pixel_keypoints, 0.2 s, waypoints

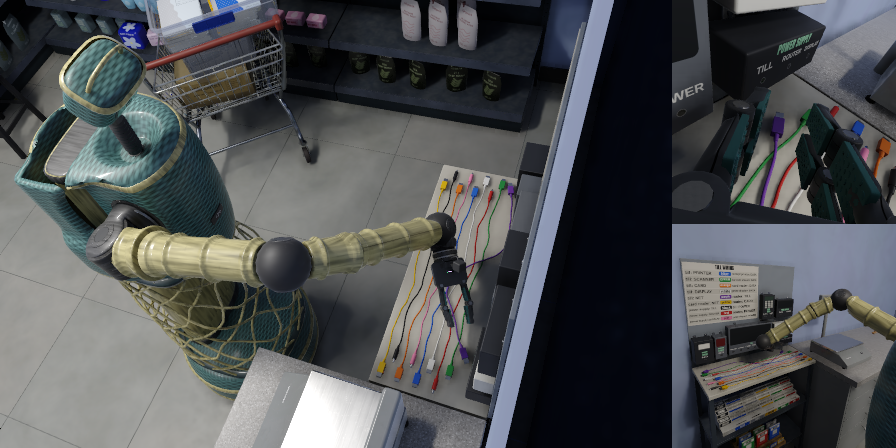R 309 236 1501, 19 97 -16, -98 20 5, 36. Base. Camera 1503, -15 -54 -83

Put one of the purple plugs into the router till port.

R613587504635654495613660495 B500500500
